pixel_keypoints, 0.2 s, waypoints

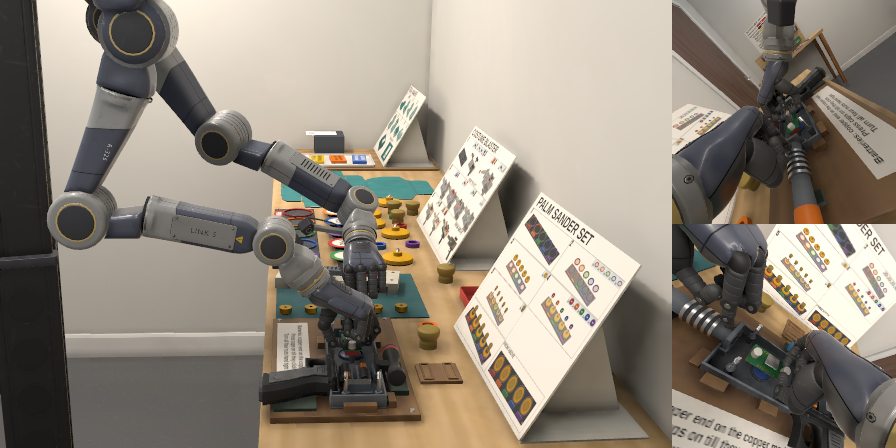R 29 211 1424, 7 96 27, 100 -8 3, 1, tips 18 35 106, 18 57 108, 6 44 64, -9 41 57, -22 41 52. L 34 161 1529, 1 99 -12, -4 12 99, 0, tips 21 -44 80, 17 -51 125, 6 -44 74, -10 -40 66, -22 -39 59. Base. Camera 614, 1 -96 -27

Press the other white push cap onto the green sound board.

R513586499512687499522686499t502516491i504485489m500501499r499503498l500500498 L516539501517638502517638502t500500501i498494501m500500501r500500500l500500500 B500500500
